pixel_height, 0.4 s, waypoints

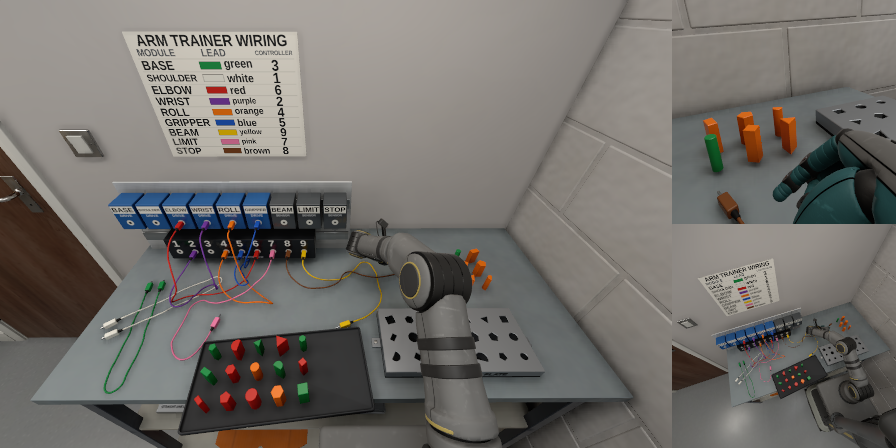R 246 602 563, 51 65 57, 77 -4 -64, 13, tips 13 22 104, 12 58 106, 6 36 62. Base. Camera 667, 0 63 77, 100 0 0

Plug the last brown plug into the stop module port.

R429264036509524497500t500500500i500500500m500500500 B500500500
